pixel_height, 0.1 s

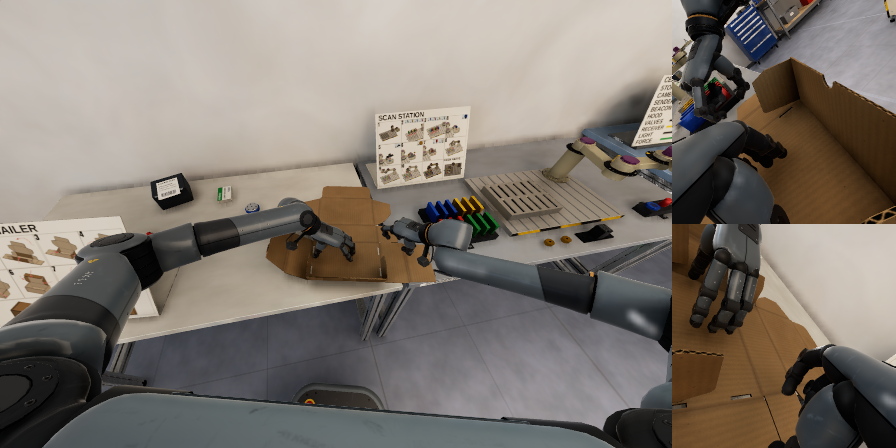R 200 610 432, -3 98 17, -64 -15 75, 28, tips 17 16 108, 27 77 109, 6 44 75, -13 40 67. L -9 638 403, 4 100 -1, -100 4 4, 96, tips 17 13 122, 29 -104 124, 6 -107 125, -18 -107 121. Base. Head 4 50. Camera 666, 0 76 65, 100 0 0

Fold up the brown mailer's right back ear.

R395240052499492501501t500500500i500500500m500500500r500500500 L332253029500500500500t500500500i501498500m500499500r500500500 B500500500
